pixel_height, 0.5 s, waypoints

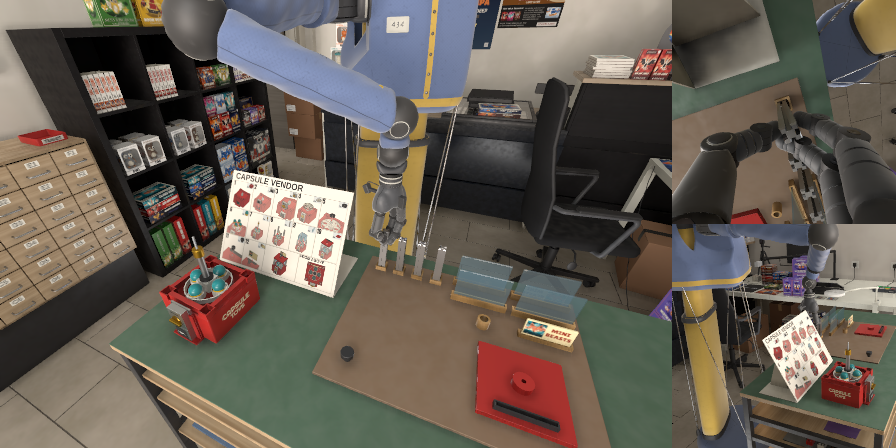R 135 526 725, 1 100 1, 71 -1 70, 0, tips 0 -12 174, 15 20 178, -15 0 171. Base. Camera 650, -1 55 84, 100 2 0

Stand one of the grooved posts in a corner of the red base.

R387209221500500500500t500511495i500480493m500502502 B500500500
